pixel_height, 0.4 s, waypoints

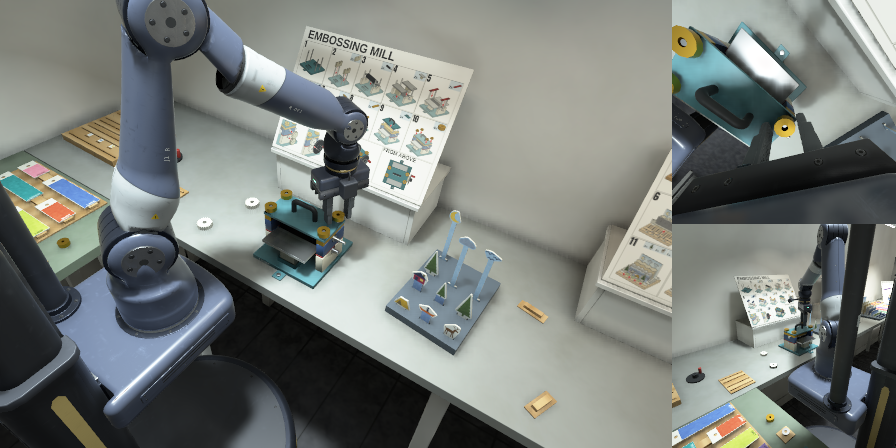R 34 585 687, 1 100 0, 89 -1 46, 37. Base. Camera 702, 3 66 75, 100 -5 0

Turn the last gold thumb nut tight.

R337214117500500500478 B500500500
